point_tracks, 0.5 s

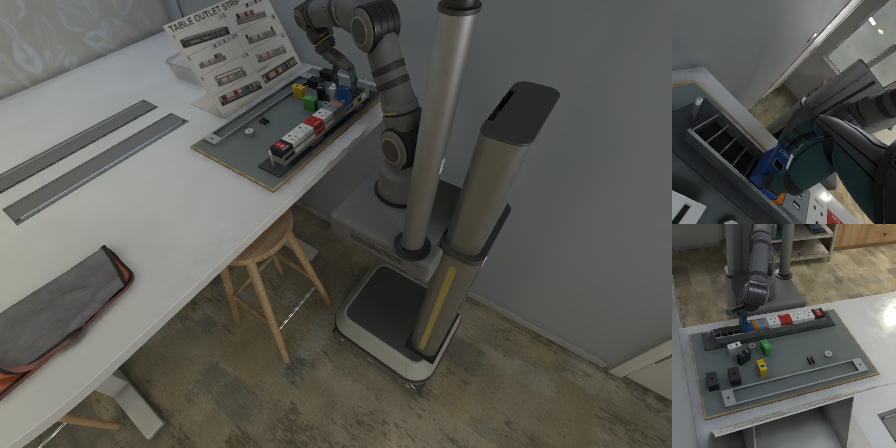R 26 -428 1022, 7 63 77, 80 43 -42, 40, tips 13 13 104, 18 65 105, 3 66 105. Base. Camera 1607, -6 -64 -77
0: (341.4, 45.5, 0.930)
1: (335.8, 83.4, 1.035)
2: (351.3, 88.3, 1.010)
3: (0.013, 0.013, 0.104)
4: (0.018, 0.065, 0.105)
5: (0.003, 0.066, 0.105)
base: (0.000, 0.000, 0.000)

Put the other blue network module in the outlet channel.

0: (341.6, 50.6, 0.940)
1: (337.9, 88.2, 1.042)
2: (349.4, 91.9, 1.023)
3: (0.014, 0.029, 0.101)
4: (0.018, 0.053, 0.103)
5: (0.003, 0.059, 0.104)
